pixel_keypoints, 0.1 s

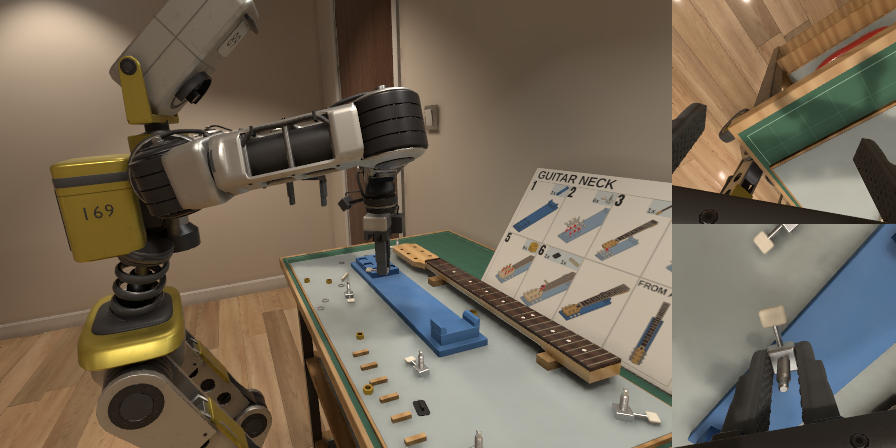R 101 89 809, 8 97 25, 35 -26 90, 19. L -91 -72 1228, 7 96 25, 87 6 -48, 110. Base. Camera 402, -8 -96 -26

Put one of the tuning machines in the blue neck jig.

R539471562542551570541547550 L467409500488466500455464500
